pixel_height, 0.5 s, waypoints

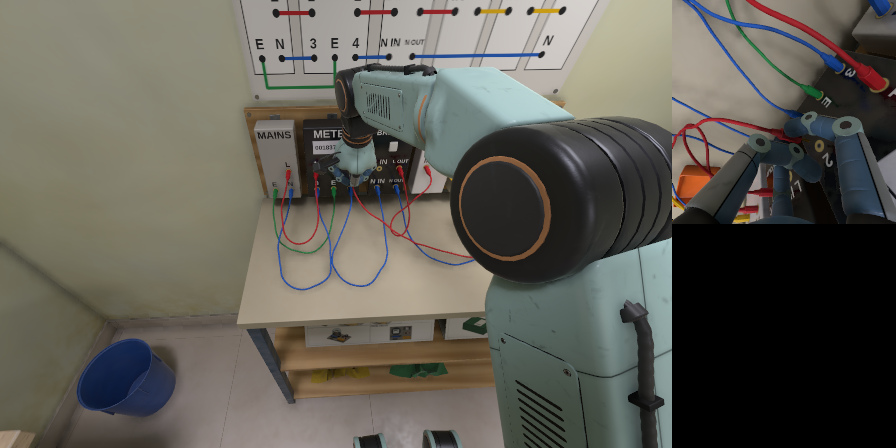R 40 410 535, -1 97 25, -5 -25 97, 18, tips 0 28 100, 11 3 132, -11 2 132. Base. Camera 535, 0 72 70, 100 0 0

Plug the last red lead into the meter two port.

R351183125501500500485t500500500i488499493m512499493 B500500500
